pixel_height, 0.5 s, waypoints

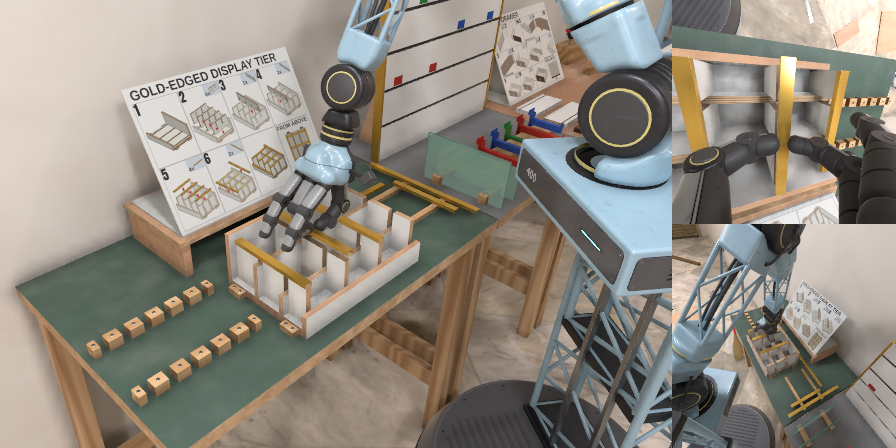R -26 635 949, -22 95 -24, -65 -32 -69, 9, tips 0 -18 158, 30 95 176, 0 14 160, -30 95 176. Base. Camera 768, 2 55 84, 100 -3 0

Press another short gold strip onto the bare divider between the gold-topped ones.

R312233124500500501491t500506497i500500500m500490495r500501500 B500500500
